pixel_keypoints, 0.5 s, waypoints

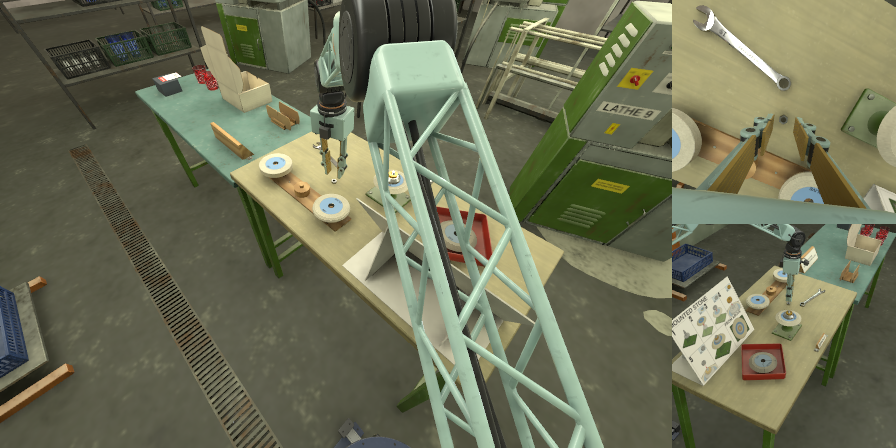R -7 -207 1026, 2 62 78, 88 36 -31, 41. Camera 725, 0 -64 -77

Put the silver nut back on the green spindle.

R496392534490427528504434530
